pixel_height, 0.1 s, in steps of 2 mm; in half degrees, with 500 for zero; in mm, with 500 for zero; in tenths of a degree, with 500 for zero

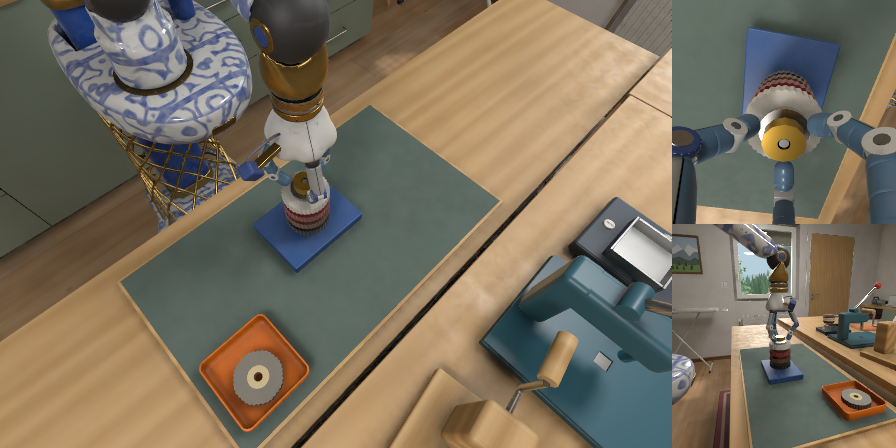R -37 462 329, 0 100 0, -40 1 92, 44, tips 0 -30 146, 26 15 146, -26 15 146. Base. Camera 1411, 2 88 48, 100 -2 0

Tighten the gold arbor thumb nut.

R303179474500489500501t500501500i500500500m500500500
